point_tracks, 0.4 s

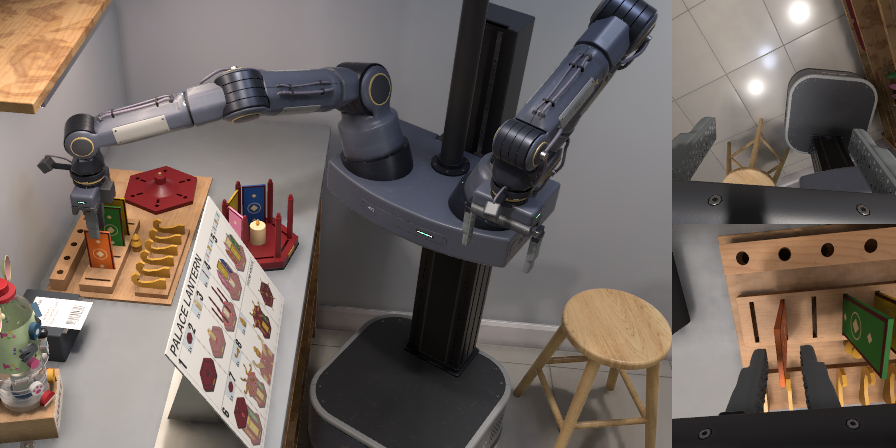R -495 7 1817, -5 78 62, 8 -62 78, 26. L 286 47 1551, -5 78 62, -82 -39 43, 110. Base. Camera 1292, 5 -78 -62
0: (88.5, 179.2, 1.742)
1: (92.6, 233.3, 1.799)
2: (99.2, 219.5, 1.835)
10: (508.2, 195.3, 1.477)
11: (464.3, 235.3, 1.579)
12: (530.1, 264.9, 1.524)
base: (0.000, 0.000, 0.000)

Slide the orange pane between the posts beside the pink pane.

0: (91.3, 197.1, 1.770)
1: (95.2, 249.9, 1.827)
2: (101.6, 236.0, 1.863)
10: (507.9, 195.3, 1.477)
11: (464.1, 235.3, 1.579)
12: (529.9, 264.8, 1.524)
